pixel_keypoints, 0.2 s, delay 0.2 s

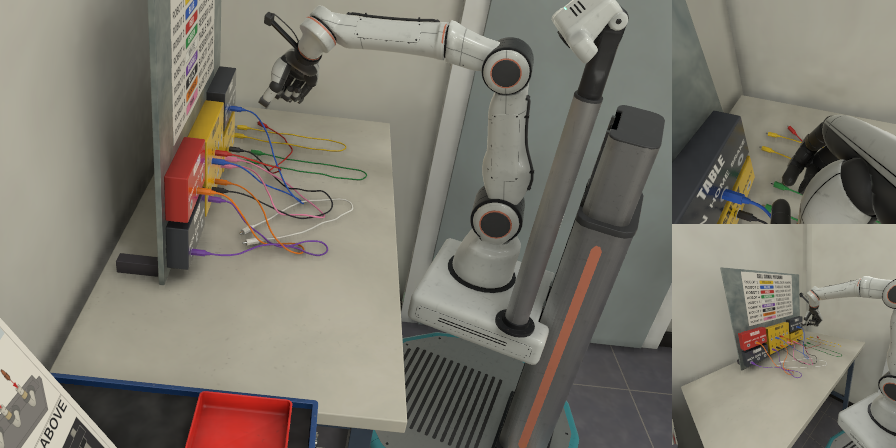R -183 -302 1765, -58 74 34, 8 -36 93, 8, tips 25 46 154, 25 88 157, 9 62 105, -14 57 93, -31 55 85. Base. Camera 918, 11 -83 -55

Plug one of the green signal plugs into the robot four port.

R457288542431343548434337550t500500501i500500500m500500500r500501499l501501500 B500500500
